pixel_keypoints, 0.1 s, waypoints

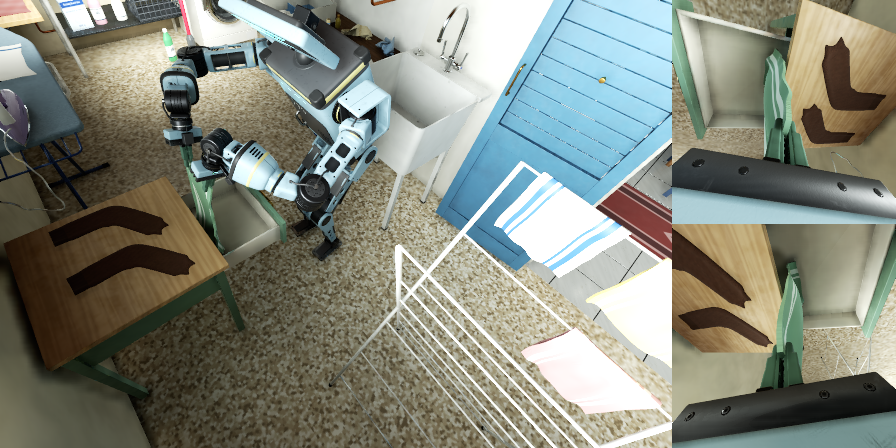R -522 -215 1170, -5 88 47, 73 -29 62, 3. L -434 -123 1112, -42 53 73, -72 30 -63, 3. Base. Camera 1806, 10 -58 -81

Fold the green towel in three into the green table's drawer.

R360363539361412536365412530 L390414541380448537383447531 B500500500
